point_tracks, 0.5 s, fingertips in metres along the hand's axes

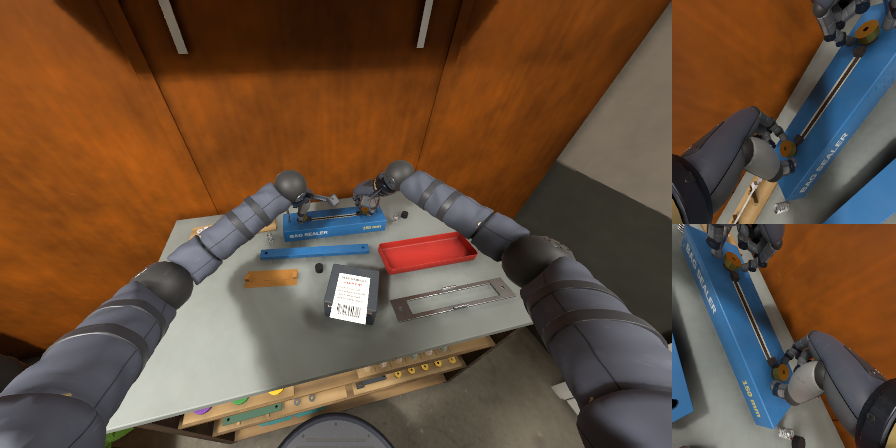R 97 -48 749, 12 61 79, -67 -54 52, 17, tips 16 25 124, 15 71 125, 6 43 67, -10 40 60, -21 40 54. L -107 -27 723, -19 66 73, -17 71 -69, 17, tips 15 -24 124, 15 -70 126, 6 -43 73, -10 -40 64, -22 -39 58. Base. Head 0 43. Camera 546, 0 -73 -68
0: (363.3, 181.8, 0.655)
1: (368.1, 211.5, 0.740)
2: (360.0, 206.0, 0.758)
3 thumb: (0.016, 0.025, 0.124)
4 index: (0.015, 0.071, 0.125)
5 middle: (0.006, 0.043, 0.067)
6 ring: (-0.010, 0.040, 0.060)
7 little: (-0.021, 0.040, 0.054)
10: (305.2, 185.6, 0.636)
11: (300.2, 218.7, 0.710)
12: (303.3, 210.8, 0.736)
13 thumb: (0.015, -0.024, 0.124)
14 index: (0.015, -0.070, 0.126)
15 middle: (0.006, -0.043, 0.073)
16 ring: (-0.010, -0.040, 0.064)
17 little: (-0.022, -0.039, 0.058)
base: (0.000, 0.000, 0.000)
head: (-0.001, 0.751)

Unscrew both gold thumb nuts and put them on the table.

0: (359.4, 178.4, 0.667)
1: (363.7, 211.5, 0.739)
2: (363.7, 205.2, 0.761)
3 thumb: (0.015, 0.029, 0.125)
4 index: (0.015, 0.067, 0.125)
5 middle: (0.006, 0.043, 0.073)
6 ring: (-0.010, 0.041, 0.066)
7 little: (-0.021, 0.039, 0.060)
10: (299.0, 188.1, 0.626)
11: (297.2, 216.5, 0.718)
12: (305.6, 212.7, 0.729)
13 thumb: (0.015, -0.029, 0.124)
14 index: (0.015, -0.064, 0.125)
15 middle: (0.006, -0.043, 0.074)
16 ring: (-0.010, -0.040, 0.066)
17 little: (-0.021, -0.039, 0.059)
head: (0.001, 0.751)
